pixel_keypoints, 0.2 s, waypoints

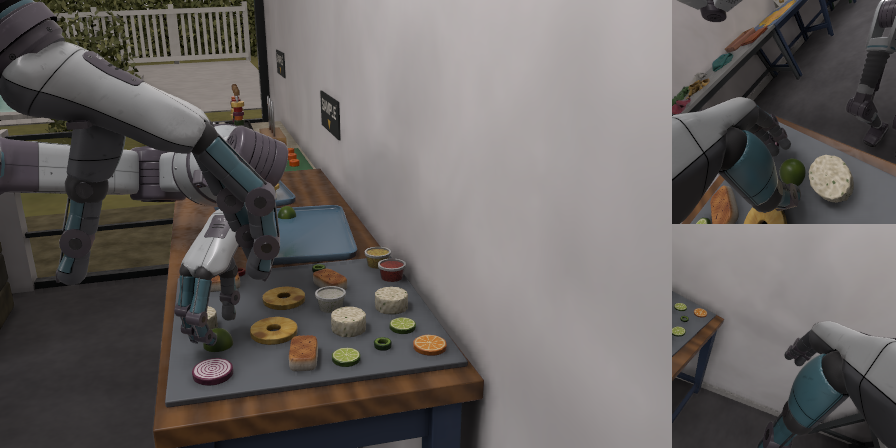R -133 25 502, 5 94 33, 99 -8 7, 119, tips 21 -14 152, 30 130 154, 6 130 155. L -180 144 963, 2 94 33, 34 -32 89, 55, tips 21 -20 153, 34 -95 155, 9 -96 154. Camera 496, -3 -94 -33

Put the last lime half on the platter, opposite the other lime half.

R307316500t500500500i500500500 L372535502392631500368662504t500500500
